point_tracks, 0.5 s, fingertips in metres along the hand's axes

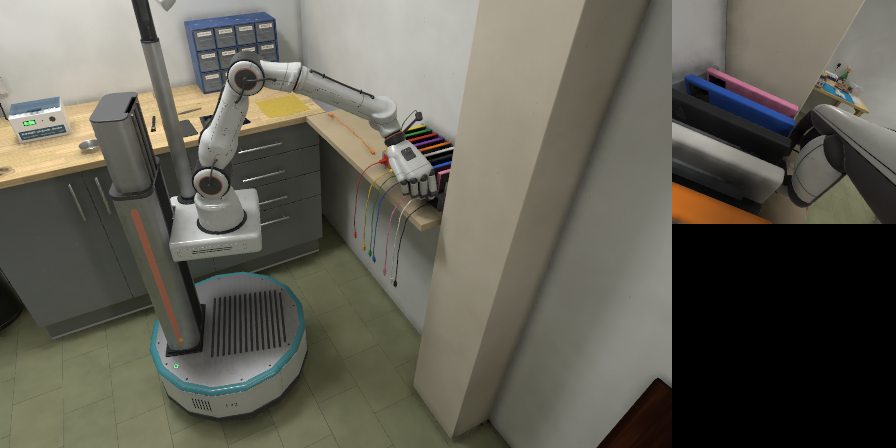R 277 -86 1411, 25 74 63, 40 51 -76, 1, tips 28 50 157, 26 80 156, 9 64 89, -15 61 79, -31 59 72. Base. Camera 1728, -1 -79 -61
0: (417.3, 164.9, 1.335)
1: (420.6, 194.3, 1.419)
2: (424.3, 197.4, 1.403)
3 thumb: (0.028, 0.050, 0.157)
4 index: (0.026, 0.080, 0.156)
5 middle: (0.009, 0.064, 0.089)
6 ring: (-0.015, 0.061, 0.079)
7 little: (-0.031, 0.059, 0.072)
base: (0.000, 0.000, 0.000)

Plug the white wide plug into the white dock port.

0: (417.8, 165.1, 1.334)
1: (420.8, 194.3, 1.418)
2: (424.3, 197.3, 1.403)
3 thumb: (0.029, 0.062, 0.151)
4 index: (0.027, 0.073, 0.153)
6 ring: (-0.015, 0.062, 0.079)
